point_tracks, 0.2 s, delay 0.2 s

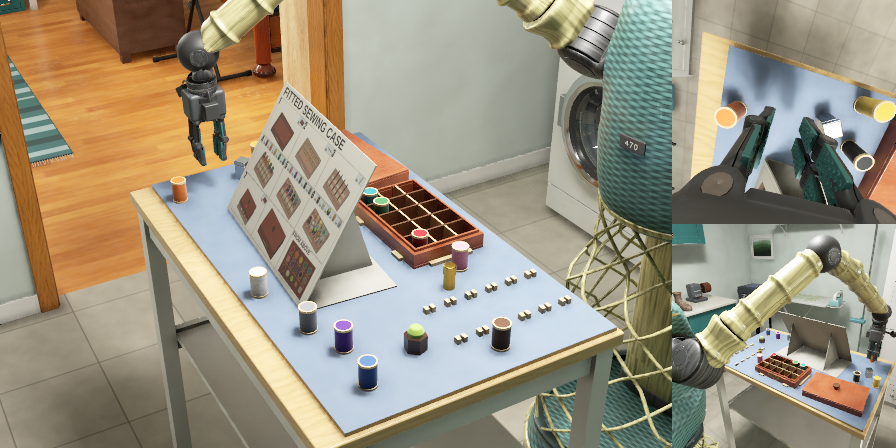R -276 -158 2097, 3 85 52, 89 -27 38, 34. Base. Camera 1032, -3 -86 -51
0: (202.9, 100.0, 2.034)
1: (197.0, 153.5, 2.086)
2: (220.3, 147.5, 2.107)
base: (0.000, 0.000, 0.000)

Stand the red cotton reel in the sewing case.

0: (173.7, 111.6, 1.994)
1: (167.9, 165.7, 2.047)
2: (191.9, 159.7, 2.068)
